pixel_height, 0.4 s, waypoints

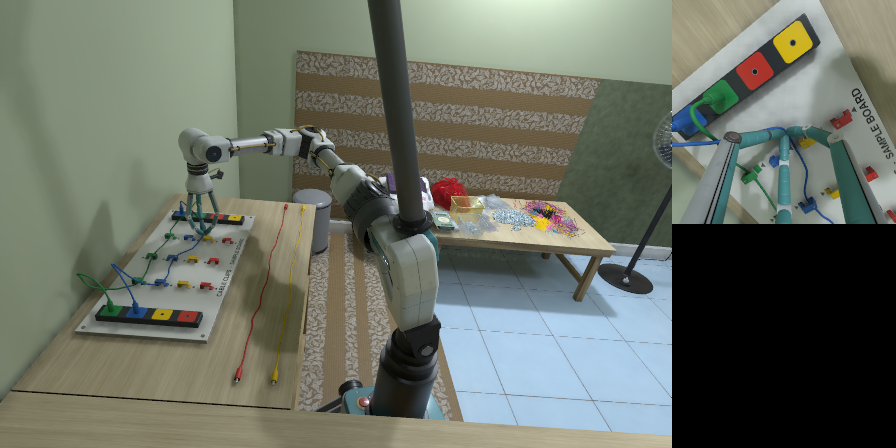R -371 702 1134, 0 100 0, 42 0 -91, 1, tips 0 -4 200, 7 6 201, -6 4 201. Base. Camera 732, 4 49 87, 100 -8 0

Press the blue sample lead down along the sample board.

R185229026500488500506t500513495i486489494m515491493 B500500500
